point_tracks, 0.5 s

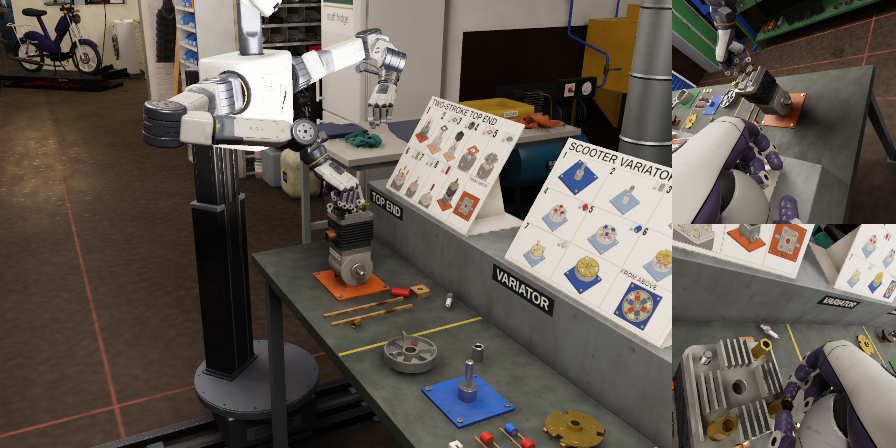R 19 -27 1639, 0 93 37, 95 12 -30, 2, tips 16 35 106, 18 59 107, 7 45 63, -10 42 56, -22 42 51. L 127 -298 2038, 0 93 37, 36 -34 87, 15, tips 17 -26 106, 17 -68 107, 7 -43 74, -10 -40 66, -22 -40 59. Base. Camera 787, -1 -93 -36
0: (342.6, 166.3, 1.595)
1: (338.3, 211.9, 1.643)
2: (346.6, 212.9, 1.636)
3: (0.016, 0.035, 0.106)
4: (0.018, 0.059, 0.107)
5: (0.007, 0.045, 0.063)
6: (-0.010, 0.042, 0.056)
7: (-0.022, 0.042, 0.051)
10: (376.4, 88.8, 1.994)
11: (377.3, 126.4, 2.053)
12: (373.9, 128.8, 2.023)
13: (0.017, -0.026, 0.106)
14: (0.017, -0.068, 0.107)
15: (0.007, -0.043, 0.074)
16: (-0.010, -0.040, 0.066)
17: (-0.022, -0.040, 0.059)
base: (0.000, 0.000, 0.000)

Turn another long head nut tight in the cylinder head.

0: (343.4, 165.9, 1.598)
1: (342.9, 210.5, 1.652)
2: (343.9, 213.3, 1.633)
3: (0.019, 0.045, 0.102)
4: (0.019, 0.053, 0.104)
5: (0.007, 0.044, 0.063)
7: (-0.022, 0.042, 0.050)
10: (376.9, 89.0, 1.995)
11: (377.7, 126.5, 2.054)
12: (374.3, 128.9, 2.023)
15: (0.006, -0.043, 0.074)
17: (-0.021, -0.040, 0.059)
